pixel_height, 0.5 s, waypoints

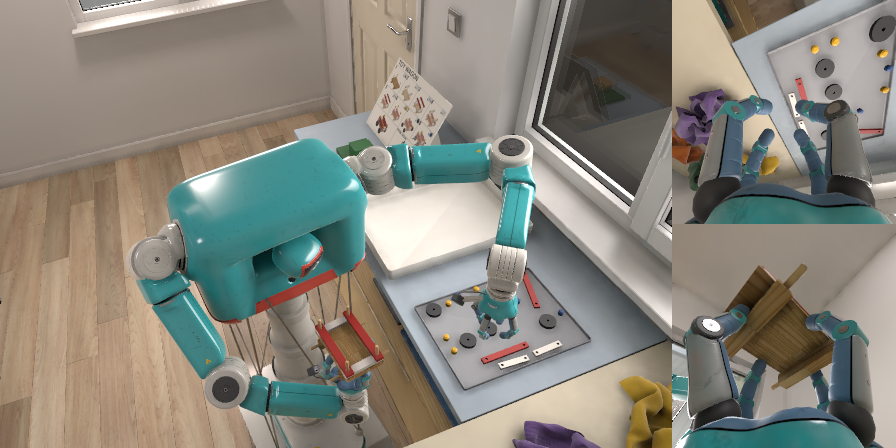R -32 900 591, 0 -100 1, 48 -1 -88, 93, tips 0 -53 123, 39 0 123, 0 53 123, -41 0 124. L 292 997 704, 1 100 0, -70 1 71, 38, tips 0 26 123, 26 0 123, 0 -25 123, -26 0 123. Base. Camera 1203, -4 68 73, 100 6 0

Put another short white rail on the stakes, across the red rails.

R348350303500500501485t500541491i451504470m500445479r550504471 L510348079499468500501t500500500i500500500m500499500r500500500 B500500500
